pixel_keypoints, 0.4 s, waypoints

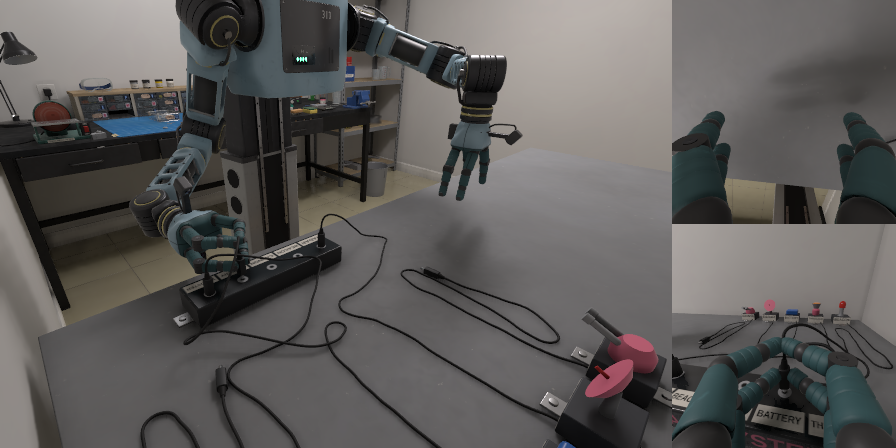R -149 41 529, 81 28 -52, -58 35 -73, 0, tips 19 -6 128, 19 3 127, -19 11 129, -19 -10 129. L 278 -87 768, -1 90 44, -63 33 -70, 112, tips 19 66 131, 19 -66 131, -19 -66 131, -19 66 131. Base. Camera 349, 1 -90 -43

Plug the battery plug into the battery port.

R354516510406546511396555511t500526482i500465468m500457463r500543463 L636355500 B500500500
